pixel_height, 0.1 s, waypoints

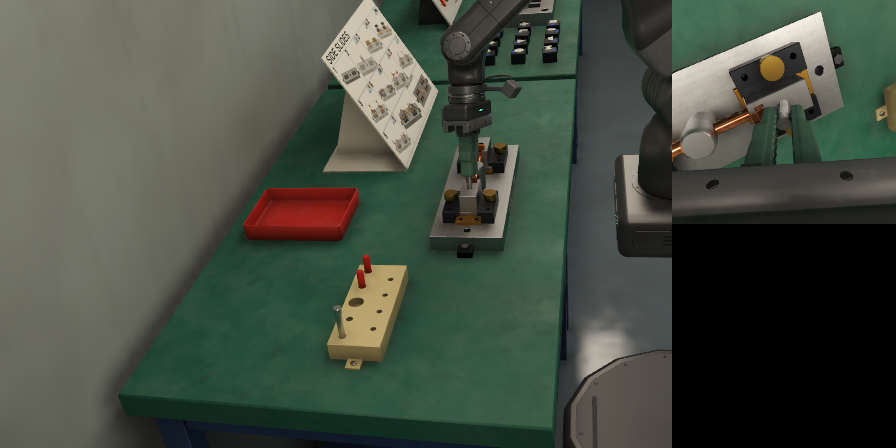R 135 717 1353, -8 95 -30, -49 -30 -82, 12. Base. Camera 830, -8 51 86, 99 15 0

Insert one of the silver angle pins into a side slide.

R468168113500500500514 B500500500
